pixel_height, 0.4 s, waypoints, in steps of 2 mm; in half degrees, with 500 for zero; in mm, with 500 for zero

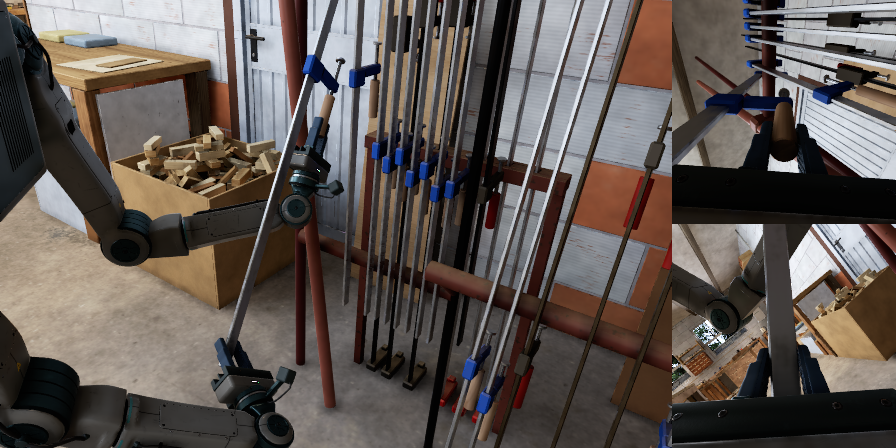R -189 673 760, -47 -21 86, 65 58 50, 29. L -23 329 1121, 24 -77 59, 42 63 66, 24. Camera 1406, 2 46 89, 100 -3 0

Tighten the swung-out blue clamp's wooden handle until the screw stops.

R227346367501499500472 L321125539506478516476
